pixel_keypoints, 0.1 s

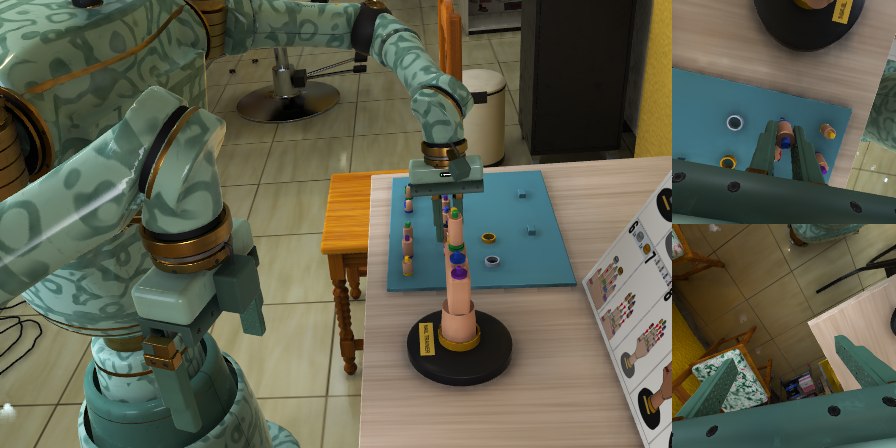R -99 124 622, 11 85 52, 36 -52 77, 110. L 181 14 1141, 11 92 37, -99 6 14, 17. Base. Camera 1463, -11 -85 -52

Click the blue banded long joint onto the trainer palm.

R357540500 L607369467605481467618480469 B500500500
